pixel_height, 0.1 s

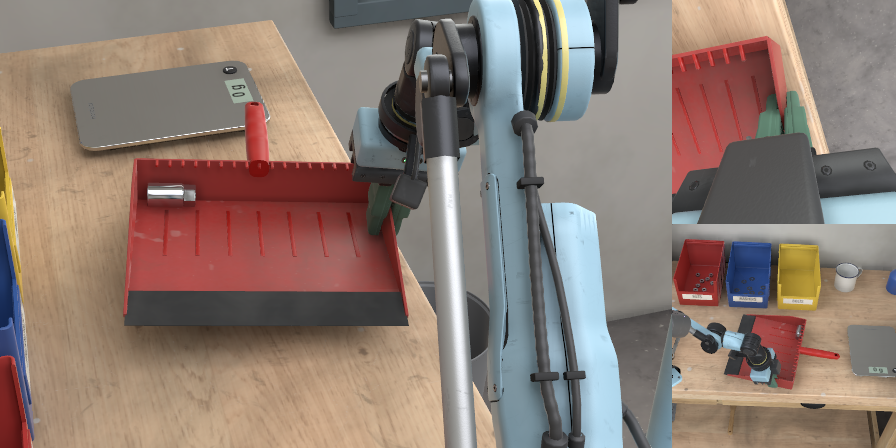R 41 616 898, -19 95 25, 98 16 11, 7. Camera 656, 0 57 82, 100 1 0

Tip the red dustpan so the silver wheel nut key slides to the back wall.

R384215042501500506493
